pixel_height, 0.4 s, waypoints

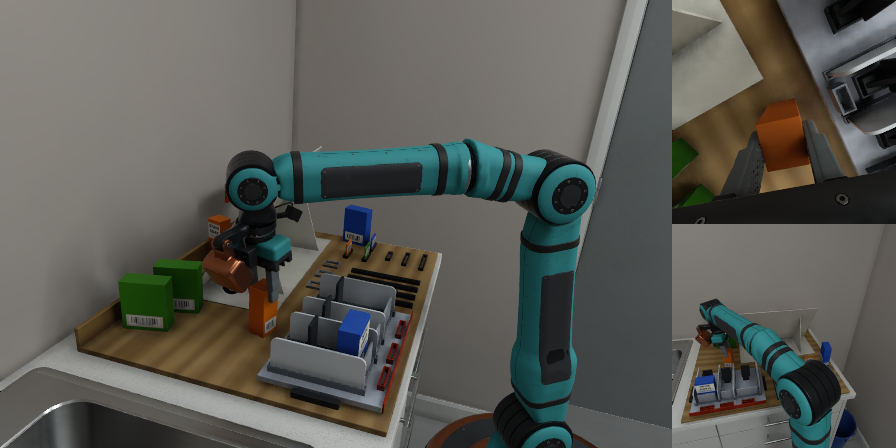R -107 455 811, 8 99 13, 85 0 -52, 36. Base. Camera 554, 2 36 93, 100 -6 0

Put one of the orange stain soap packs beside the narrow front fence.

R268265156500543500498 B500500500
